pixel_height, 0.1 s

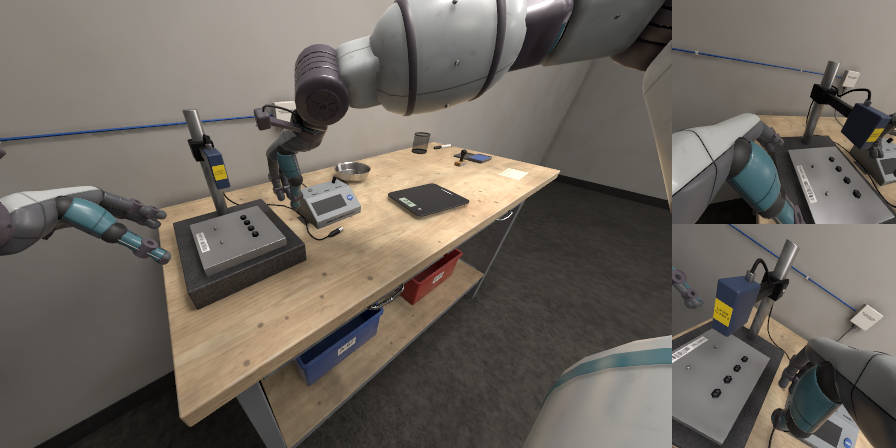R -110 238 473, -1 100 -3, -59 2 81, 34, tips 21 31 153, 30 85 154, 6 85 155. L -324 238 327, 54 74 40, 59 1 -81, 119, tips 21 14 152, 30 -130 154, 6 -130 154. Camera 359, 0 55 83, 100 0 0

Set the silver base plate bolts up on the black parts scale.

R283197118497500506499t500499500i500500500m500501500 L155233121
